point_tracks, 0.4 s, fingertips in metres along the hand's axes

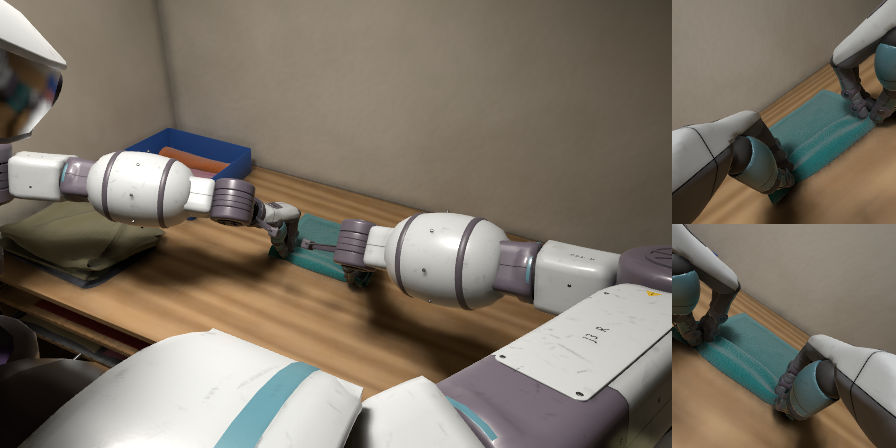R 39 114 956, -7 71 70, 30 -66 69, 0, tips 22 46 154, 30 65 155, 6 64 154. L -126 59 1009, 2 74 68, -51 59 -63, 0, tips 21 -45 155, 30 -64 155, 5 -63 155. Base. Camera 683, 9 -81 -58
0: (356.7, 236.4, 0.872)
1: (350.0, 273.5, 0.949)
2: (352.2, 267.4, 0.963)
3 thumb: (0.022, 0.046, 0.154)
4 index: (0.030, 0.065, 0.155)
5 middle: (0.006, 0.064, 0.154)
10: (280.4, 210.6, 0.928)
11: (283.3, 248.7, 1.003)
12: (287.9, 243.7, 1.016)
13 thumb: (0.021, -0.045, 0.155)
14 index: (0.030, -0.064, 0.155)
15 middle: (0.005, -0.063, 0.155)
base: (0.000, 0.000, 0.000)

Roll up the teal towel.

0: (357.3, 236.0, 0.873)
1: (350.3, 273.3, 0.950)
2: (352.5, 267.2, 0.964)
3 thumb: (0.022, 0.061, 0.149)
4 index: (0.029, 0.056, 0.152)
5 middle: (0.006, 0.061, 0.152)
10: (280.7, 210.0, 0.930)
11: (283.3, 248.3, 1.004)
12: (287.9, 243.4, 1.017)
13 thumb: (0.022, -0.064, 0.150)
14 index: (0.029, -0.052, 0.151)
15 middle: (0.006, -0.059, 0.153)
